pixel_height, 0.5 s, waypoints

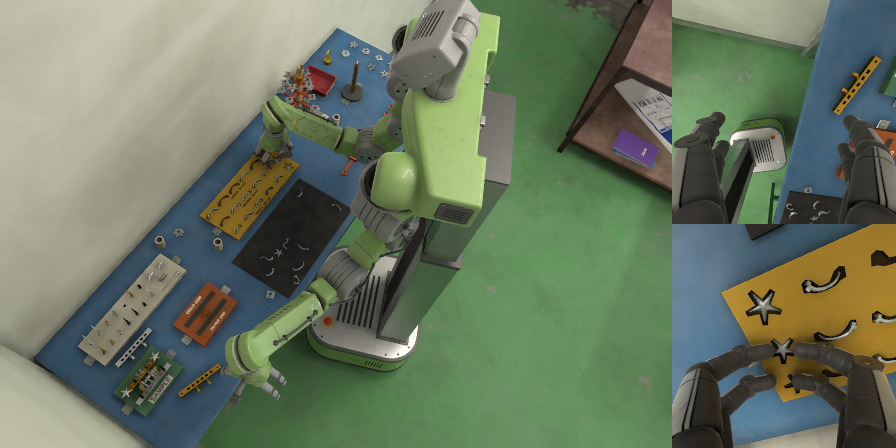R -81 1497 1038, -4 100 5, -78 0 -62, 18, tips 18 -17 131, 18 17 131, -18 16 131, -18 -16 130. L -90 1377 284, 0 100 0, -93 0 38, 126, tips 18 74 147, 18 -74 147, -18 -74 147, -18 74 147. Base. Camera 1505, 8 88 47, 100 -9 0

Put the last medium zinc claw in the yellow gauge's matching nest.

R274155022500499500494t501503499i500496498m500497498r500504498 L252376129500500500500 B500500500
